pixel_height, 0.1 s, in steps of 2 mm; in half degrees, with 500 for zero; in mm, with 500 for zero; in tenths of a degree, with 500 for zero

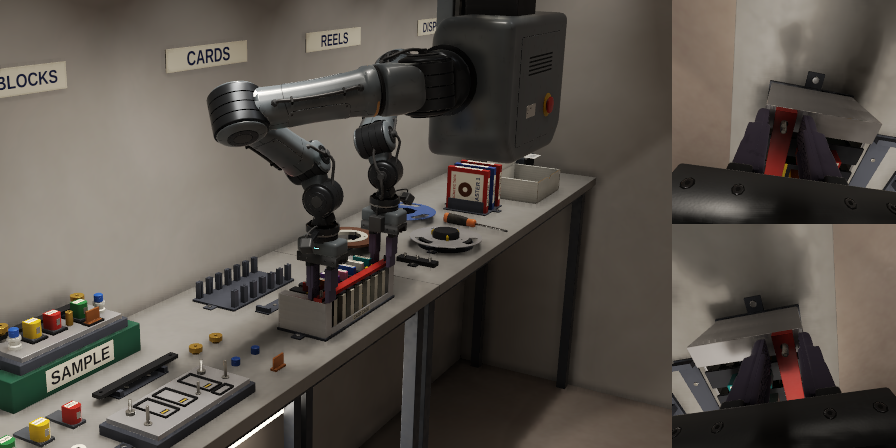R 118 680 2044, 0 100 1, 86 1 -51, 31. L -20 680 1811, 0 100 0, -86 0 51, 31. Base. Camera 1626, 0 28 96, 100 -1 0

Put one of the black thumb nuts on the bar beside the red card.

R382251482500500500500 L321285482500500500500 B500500500
